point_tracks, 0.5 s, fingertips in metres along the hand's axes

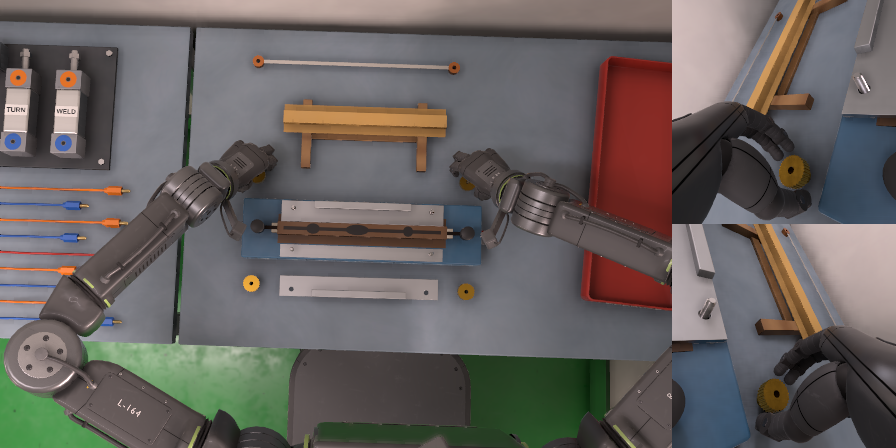R 226 -72 1229, 0 11 99, -62 -78 9, 37, tips 13 14 105, 20 64 106, 5 64 105, -8 33 55, -18 33 50. L -135 -84 1230, 0 11 99, -67 74 -8, 37, tips 12 -14 104, 20 -64 105, 5 -64 105, -8 -34 56, -18 -33 50. Base. Camera 1240, 0 -11 -99
0: (481.8, 167.8, 1.109)
1: (478.6, 193.8, 1.226)
2: (457.2, 167.9, 1.231)
3 thumb: (0.013, 0.014, 0.105)
4 index: (0.020, 0.064, 0.106)
5 middle: (0.005, 0.064, 0.105)
6 ring: (-0.008, 0.033, 0.055)
7 little: (-0.018, 0.033, 0.050)
10: (246.9, 160.1, 1.111)
11: (244.2, 186.2, 1.228)
12: (266.9, 161.7, 1.233)
13 thumb: (0.012, -0.014, 0.104)
14 index: (0.020, -0.064, 0.105)
15 middle: (0.005, -0.064, 0.105)
16 ring: (-0.008, -0.034, 0.056)
17 little: (-0.018, -0.033, 0.050)
base: (0.000, 0.000, 0.000)

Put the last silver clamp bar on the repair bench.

0: (462.5, 169.1, 1.050)
1: (457.0, 195.2, 1.166)
2: (443.8, 173.3, 1.171)
3 thumb: (0.013, 0.025, 0.103)
4 index: (0.020, 0.055, 0.105)
5 middle: (0.005, 0.058, 0.104)
6 ring: (-0.008, 0.034, 0.055)
7 little: (-0.018, 0.033, 0.049)
10: (268.8, 163.3, 1.051)
11: (267.7, 189.9, 1.168)
12: (282.6, 168.2, 1.172)
13 thumb: (0.013, -0.022, 0.104)
14 index: (0.020, -0.057, 0.105)
15 middle: (0.005, -0.058, 0.105)
16 ring: (-0.009, -0.034, 0.055)
17 little: (-0.017, -0.033, 0.050)
